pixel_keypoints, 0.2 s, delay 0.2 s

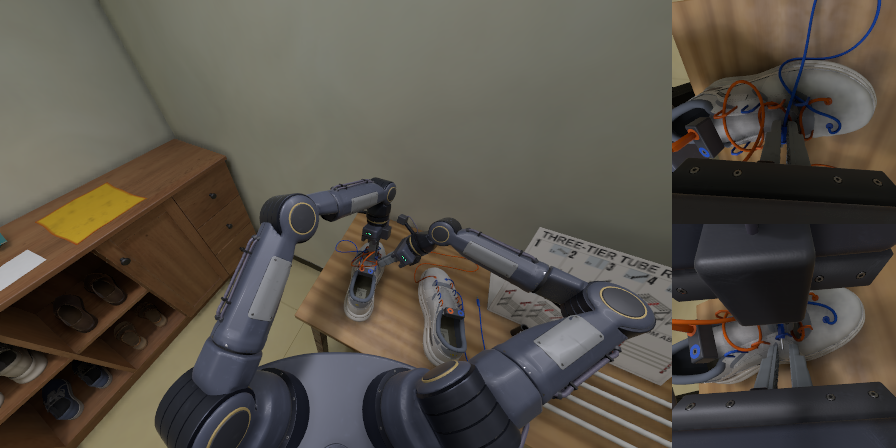R 159 124 743, -59 47 66, 53 -40 75, 13. L 124 101 754, -2 88 48, 53 -39 75, 7. Base. Head 0 49. Camera 1536, 0 -66 -75

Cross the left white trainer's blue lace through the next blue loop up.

R575533502545556508547551495 L540496500536541495535545505 B500500500 E500500
